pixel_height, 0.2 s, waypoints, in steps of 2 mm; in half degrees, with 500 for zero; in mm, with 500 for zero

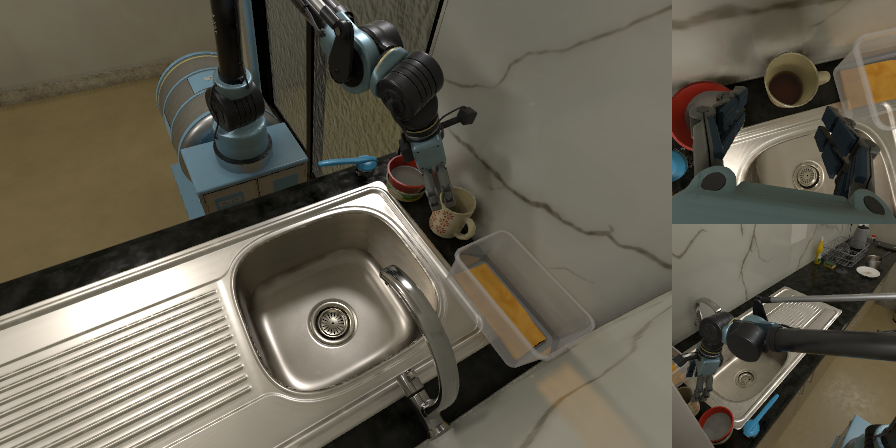R 252 529 505, 45 89 1, 2 0 -100, 92. Camera 1474, 5 80 59, 100 -7 0

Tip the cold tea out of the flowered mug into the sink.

R437186470
